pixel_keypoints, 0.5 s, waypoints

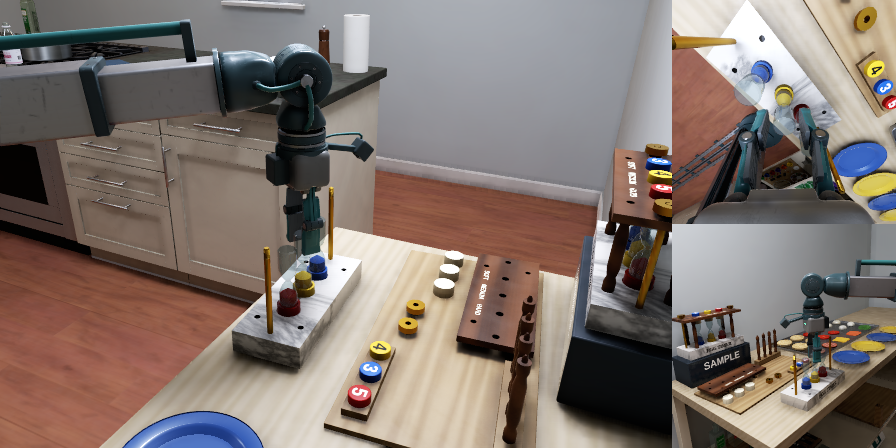R -47 19 797, -2 91 42, 49 37 -79, 37. Base. Camera 488, 1 -90 -43

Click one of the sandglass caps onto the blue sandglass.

R490344478479458483499481477
